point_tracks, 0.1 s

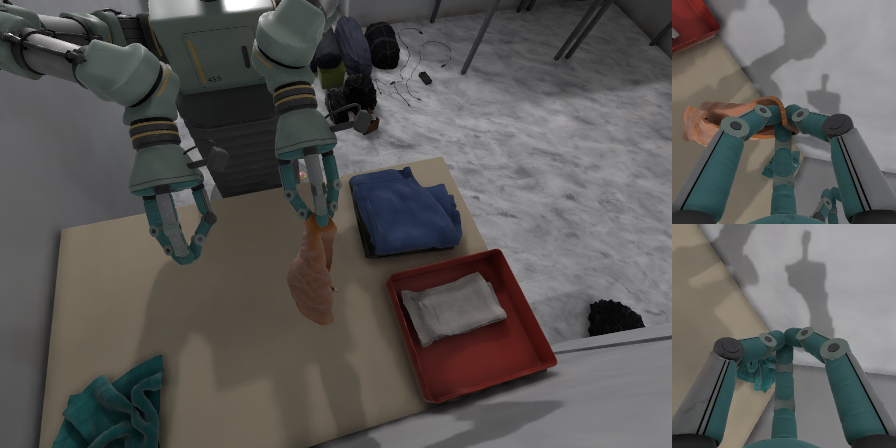R -212 41 470, 21 97 12, -72 23 -66, 0, tips 0 -7 145, 8 4 147, -6 4 148. L -23 -12 485, 21 97 12, 19 8 -98, 1, tips 0 9 147, 6 -6 148, -7 -5 148. Base. Camera 897, 5 -44 -90
0: (163.5, 168.1, 0.456)
1: (193.1, 249.5, 0.476)
2: (178.9, 253.6, 0.463)
3: (0.000, -0.007, 0.145)
4: (0.008, 0.004, 0.147)
5: (-0.006, 0.004, 0.148)
10: (301.5, 132.9, 0.470)
11: (320.5, 215.2, 0.475)
12: (318.5, 214.3, 0.495)
13: (0.000, 0.009, 0.147)
14: (0.006, -0.006, 0.148)
15: (-0.007, -0.005, 0.148)
base: (0.000, 0.000, 0.000)

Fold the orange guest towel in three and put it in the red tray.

0: (163.4, 168.0, 0.456)
1: (193.1, 249.4, 0.476)
2: (178.8, 253.5, 0.463)
3: (0.000, -0.005, 0.145)
4: (0.002, 0.002, 0.145)
5: (0.000, 0.002, 0.145)
10: (301.4, 132.7, 0.470)
11: (322.4, 215.9, 0.457)
12: (316.9, 213.5, 0.513)
13: (0.000, -0.019, 0.128)
14: (-0.028, 0.016, 0.116)
15: (0.025, 0.015, 0.118)
